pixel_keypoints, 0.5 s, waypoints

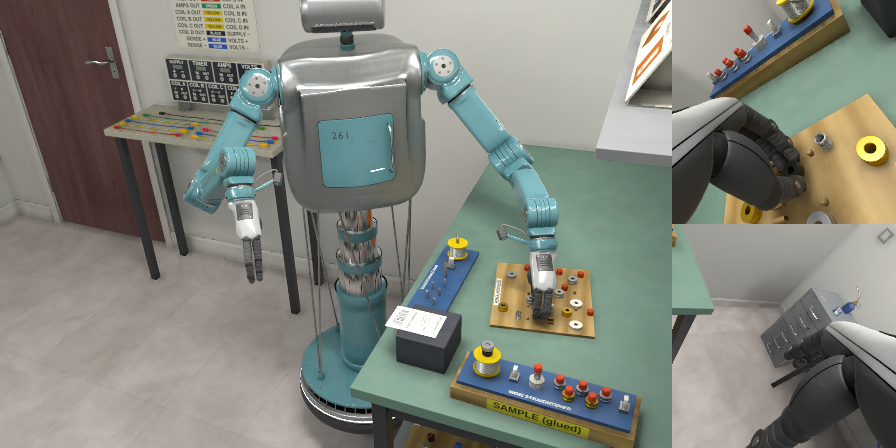R -175 83 1412, 7 87 49, 12 49 -87, 96, tips 15 -12 123, 21 106 124, 4 106 125. L 462 197 1471, 7 87 50, 3 -50 87, 14, tips 15 -32 124, 24 -61 125, 7 -62 125. Base. Camera 1778, -7 -87 -49

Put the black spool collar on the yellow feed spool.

R412484500 L690507506685570501685577509t500495499i500503499m499503499 B500500500
